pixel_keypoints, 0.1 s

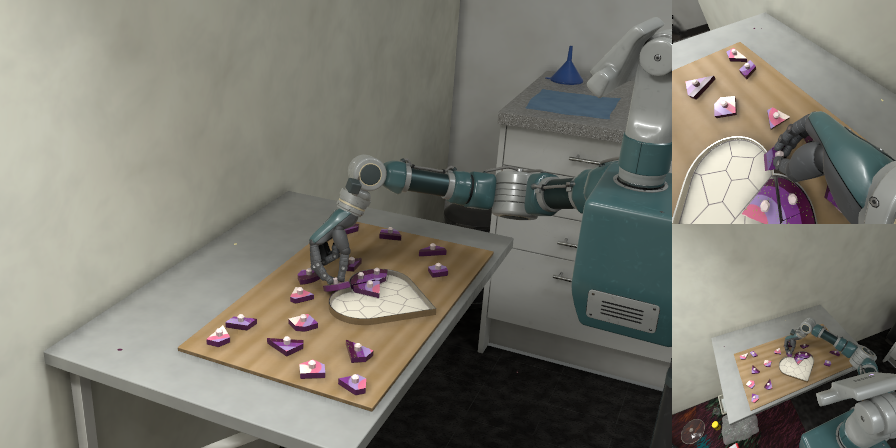R -1 107 1738, 20 98 -1, -97 20 16, 6, tips 15 36 124, 23 57 125, 6 57 125, -10 41 61, -21 40 55. Base. Camera 849, 2 -91 -41

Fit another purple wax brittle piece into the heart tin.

R487490500503575500494578499t501508498i499497499m500496499r500500498l500500498 B500500500
